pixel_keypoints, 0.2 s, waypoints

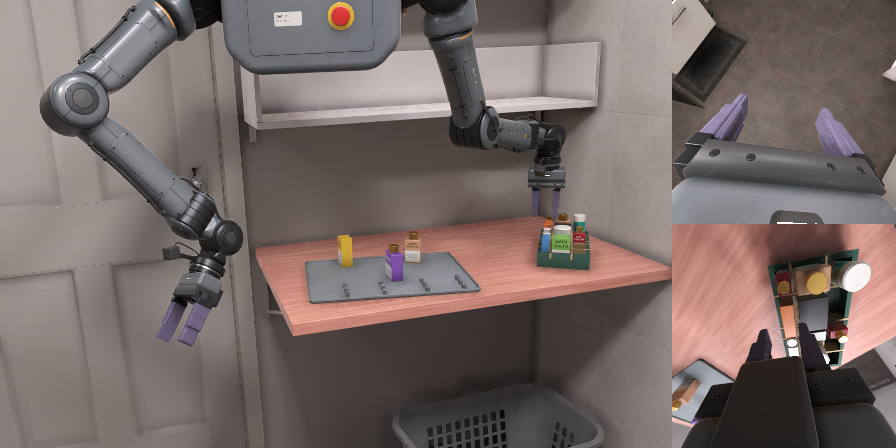R 578 -33 1698, 5 96 26, 94 4 -33, 40. L -300 210 1155, -34 87 -35, -61 8 79, 94. Base. Camera 536, -4 -97 -25

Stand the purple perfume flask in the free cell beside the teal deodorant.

R694416488681480486704481489 L366579499328662499352668499 B500500500
